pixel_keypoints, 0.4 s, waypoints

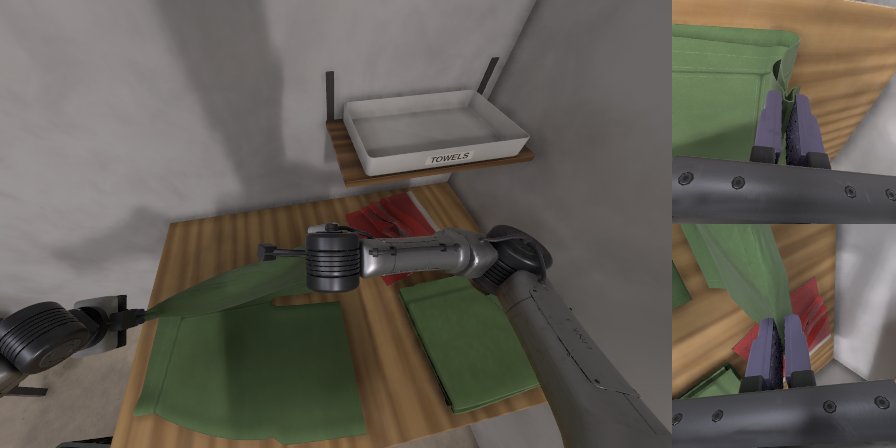R -24 48 494, -11 0 99, -15 -99 -1, 7. L -438 202 518, -8 23 97, -17 -96 21, 9. Base. Camera 664, 0 -61 -80

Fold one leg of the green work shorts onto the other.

R493542475488543481486519481 L241654495295629495295645498
